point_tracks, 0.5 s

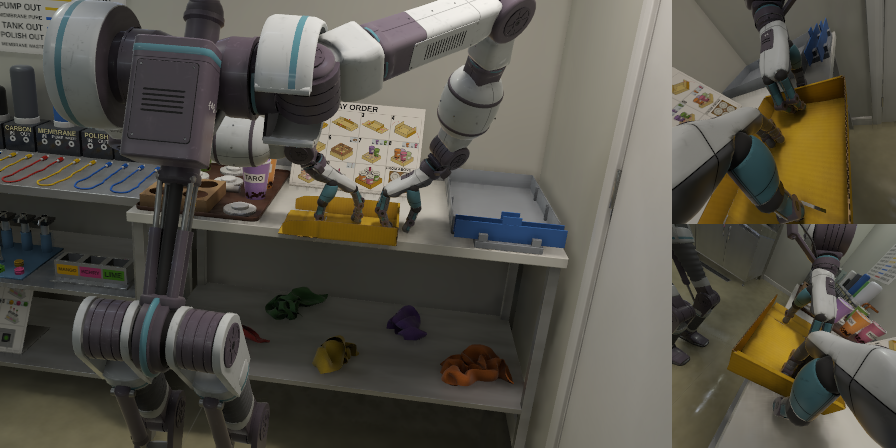R 170 3 1799, -6 93 35, -98 -13 16, 26, tips 22 34 153, 30 80 154, 6 82 154. L 6 -11 1811, -6 93 37, -86 14 -49, 102, tips 21 3 153, 30 -119 155, 6 -121 154. Base. Camera 1452, 6 -93 -35
0: (400.5, 183.0, 1.757)
1: (404.5, 225.3, 1.795)
2: (388.0, 223.2, 1.803)
3: (0.022, 0.034, 0.153)
4: (0.030, 0.080, 0.154)
5: (0.006, 0.082, 0.154)
10: (339.9, 178.1, 1.767)
11: (318.0, 221.9, 1.781)
12: (355.6, 216.1, 1.841)
13: (0.021, 0.003, 0.153)
14: (0.030, -0.119, 0.155)
15: (0.006, -0.121, 0.154)
base: (0.000, 0.000, 0.000)

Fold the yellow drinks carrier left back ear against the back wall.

0: (395.4, 185.8, 1.758)
1: (403.0, 227.7, 1.795)
2: (385.8, 226.8, 1.803)
4: (0.030, 0.083, 0.155)
5: (0.006, 0.081, 0.155)
10: (327.9, 153.1, 1.776)
11: (308.9, 197.6, 1.770)
12: (336.9, 192.6, 1.854)
13: (0.021, 0.001, 0.154)
14: (0.030, -0.114, 0.155)
15: (0.006, -0.115, 0.154)
